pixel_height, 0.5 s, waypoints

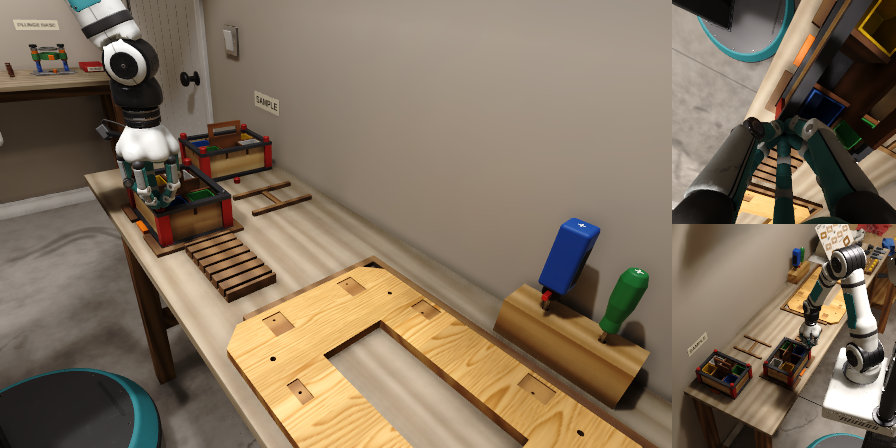R -325 370 689, 1 100 1, 96 -1 28, 7, tips 0 -11 147, 12 -4 148, 7 9 147, -7 9 147, -11 -4 147. Base. Camera 484, 3 51 86, 100 -7 0

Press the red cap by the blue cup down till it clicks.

R157205098500500500496t500503499i496503498m498499500r502498499l503501499
